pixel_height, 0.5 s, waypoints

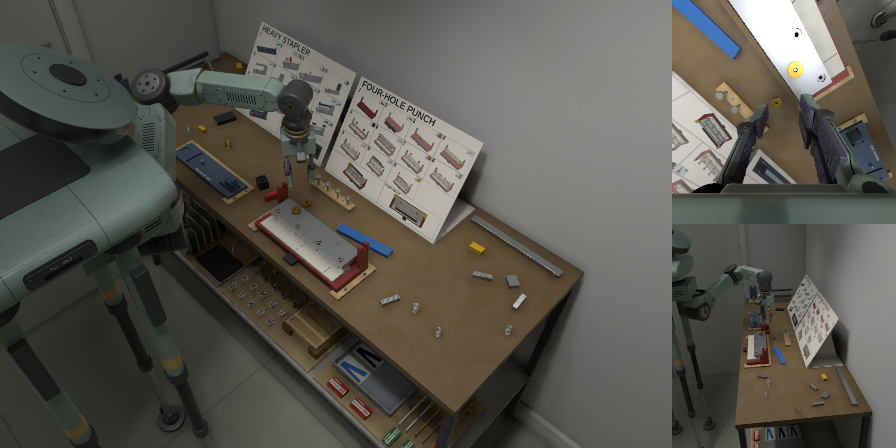R -94 1052 1158, 0 100 0, -99 0 -15, 40. Base. Camera 1201, 0 73 68, 100 0 0

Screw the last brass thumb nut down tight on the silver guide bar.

R301177133501431500500 B500500500
